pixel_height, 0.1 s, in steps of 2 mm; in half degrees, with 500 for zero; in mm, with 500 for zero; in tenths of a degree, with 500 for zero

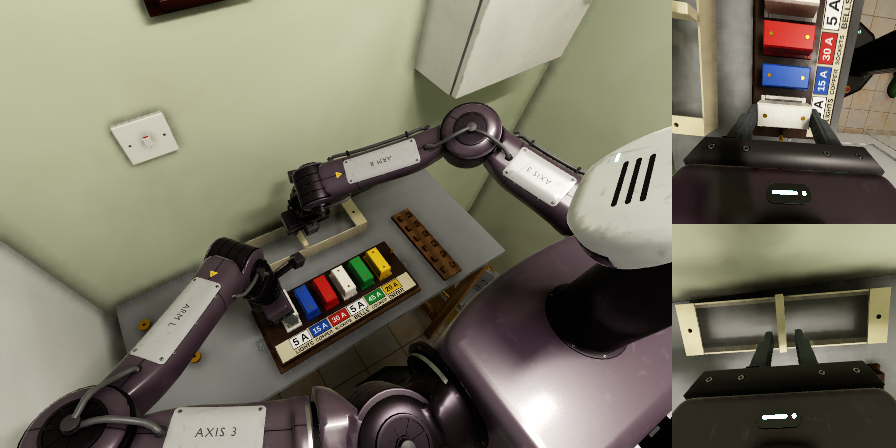R -76 774 524, -15 95 28, 87 -1 48, 30. L -105 783 310, 21 97 12, 51 0 -86, 71. Base. Camera 1734, 1 82 57, 100 -2 0

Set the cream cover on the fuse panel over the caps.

R297224475504501502500 L284305473500500500490 B500500500
